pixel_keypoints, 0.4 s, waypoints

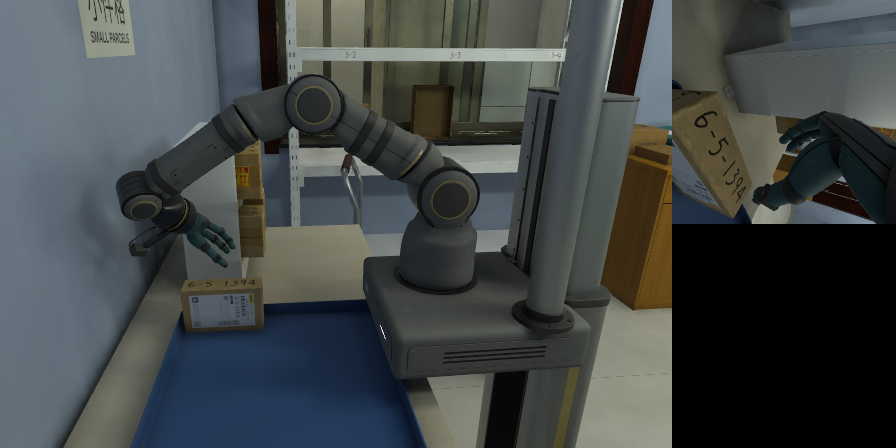R -215 59 936, 63 71 32, -9 -34 93, 57, tips 13 4 105, 18 75 105, 3 74 105. Base. Camera 527, 1 -94 -34

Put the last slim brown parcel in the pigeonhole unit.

R312488472356570469364541477t500500500i500501500m500500500 B500500500
